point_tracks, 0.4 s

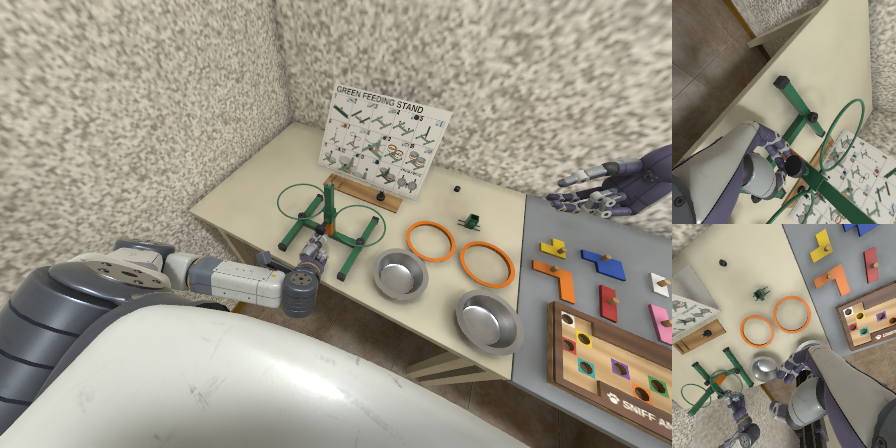R 414 -59 425, -94 15 32, 34 58 74, 32, tips 15 23 124, 24 70 126, 7 70 125, -10 40 66, -21 39 60. L -42 31 659, 43 -73 53, 38 -39 -84, 2, tips 4 -41 120, 24 -62 125, 6 -54 122, -10 -43 56, -22 -42 51. Base. Head 24 54. Camera 1493, 0 -59 -81
0: (651.3, 176.5, 0.387)
1: (567.2, 180.4, 0.406)
2: (556.4, 199.7, 0.444)
3: (0.015, 0.023, 0.124)
4: (0.024, 0.070, 0.126)
5: (0.007, 0.070, 0.125)
6: (-0.010, 0.040, 0.066)
7: (-0.021, 0.039, 0.060)
10: (298.5, 269.1, 0.595)
11: (321.6, 232.5, 0.650)
12: (319.1, 235.2, 0.668)
13: (0.004, -0.041, 0.120)
14: (0.024, -0.062, 0.125)
15: (0.006, -0.054, 0.122)
16: (-0.010, -0.043, 0.056)
17: (-0.022, -0.042, 0.051)
base: (0.000, 0.000, 0.000)
head: (0.423, 0.938)

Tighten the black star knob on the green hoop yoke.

0: (652.0, 176.7, 0.386)
1: (567.7, 180.5, 0.405)
2: (556.8, 200.0, 0.444)
4: (0.024, 0.071, 0.126)
10: (298.5, 269.1, 0.593)
11: (321.6, 232.5, 0.649)
12: (319.3, 234.9, 0.665)
13: (0.016, -0.039, 0.122)
14: (0.023, -0.056, 0.124)
15: (0.006, -0.056, 0.124)
16: (-0.011, -0.042, 0.056)
17: (-0.022, -0.042, 0.050)
